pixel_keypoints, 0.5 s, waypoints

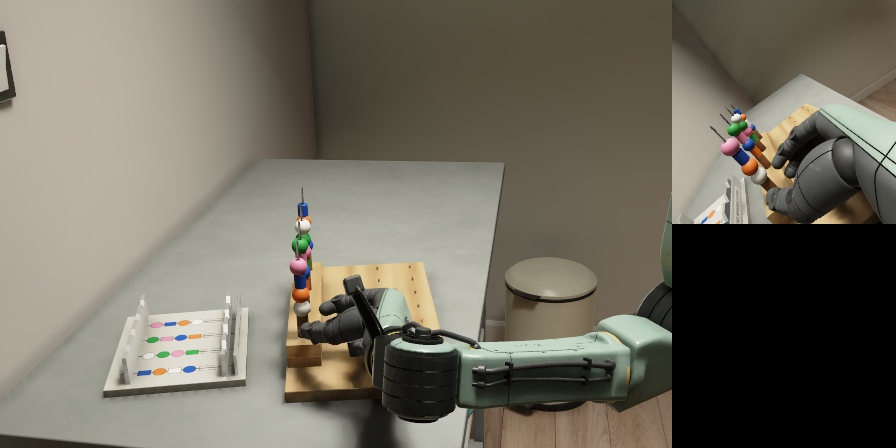R -16 123 1072, -73 14 67, 62 -31 73, 23, tips 19 35 149, 31 77 150, 8 77 150, -14 48 80. Camera 567, -5 -94 -35

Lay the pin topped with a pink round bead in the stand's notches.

R551634510469653510488635507t500500500i500500500m500500500r500500500
